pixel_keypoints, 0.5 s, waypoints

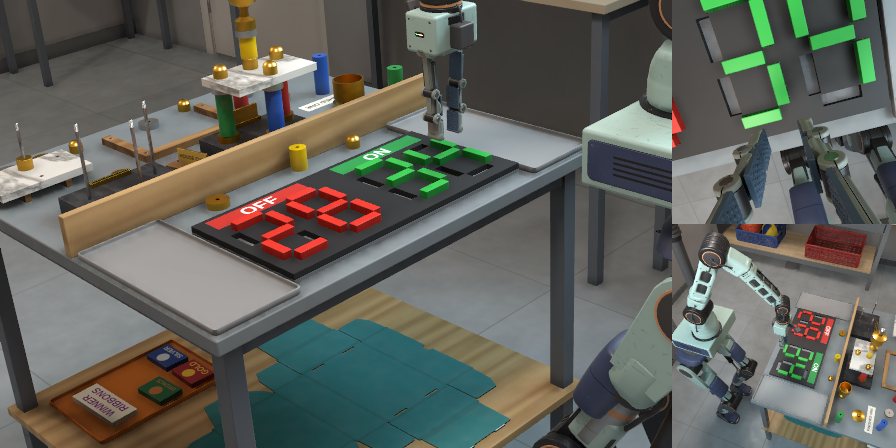R 169 -158 1735, 8 90 43, 74 -34 58, 30. Base. Camera 750, -8 -90 -43

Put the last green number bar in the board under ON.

R626222473617343473639329474 B500500500
